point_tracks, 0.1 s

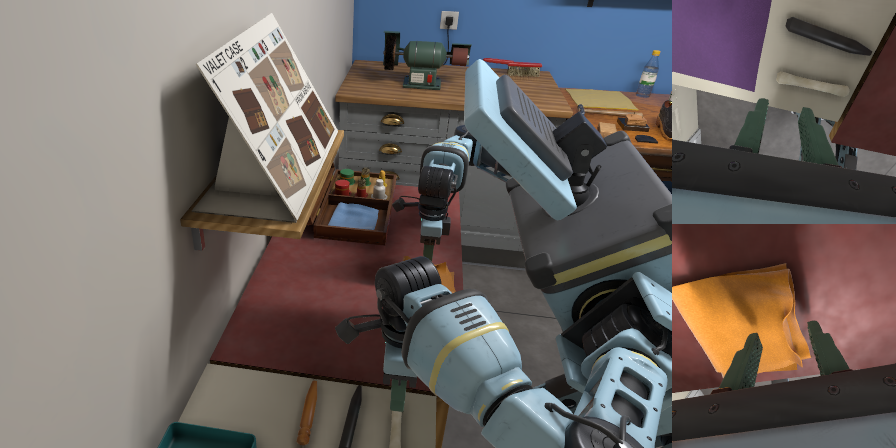R 229 85 1360, -2 88 48, 16 -47 87, 50. L 97 264 849, -1 86 51, 15 -50 85, 34. Base. Camera 818, 2 -85 -52
0: (431.2, 214.6, 1.302)
1: (426.1, 264.5, 1.329)
2: (426.6, 249.8, 1.390)
10: (402.4, 333.5, 0.788)
11: (398.0, 378.7, 0.872)
12: (396.2, 405.1, 0.826)
base: (0.000, 0.000, 0.000)

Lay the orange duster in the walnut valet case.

0: (430.6, 221.0, 1.310)
1: (425.5, 270.4, 1.337)
2: (426.0, 255.6, 1.398)
